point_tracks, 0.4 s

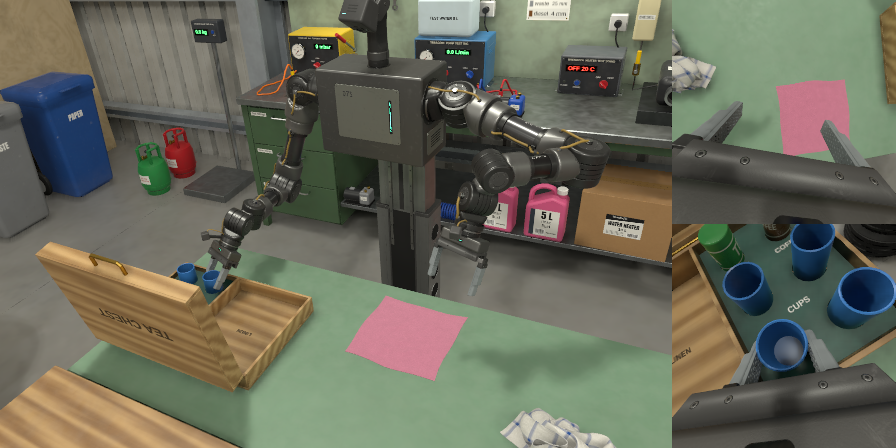R -392 182 1757, -41 91 8, -64 -35 68, 56. L 281 137 1343, -24 94 24, -67 -34 66, 110. Base. Camera 1102, -9 -85 -52
0: (226.6, 246.1, 1.748)
1: (217.6, 285.4, 1.731)
2: (205.8, 275.2, 1.783)
10: (465.4, 233.2, 1.314)
11: (429.9, 268.9, 1.386)
12: (473.2, 290.7, 1.300)
base: (0.000, 0.000, 0.000)

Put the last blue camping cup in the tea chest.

0: (225.8, 242.8, 1.742)
1: (218.2, 283.4, 1.719)
2: (203.7, 271.1, 1.783)
10: (459.0, 235.1, 1.340)
11: (429.8, 272.2, 1.402)
12: (458.8, 288.2, 1.339)
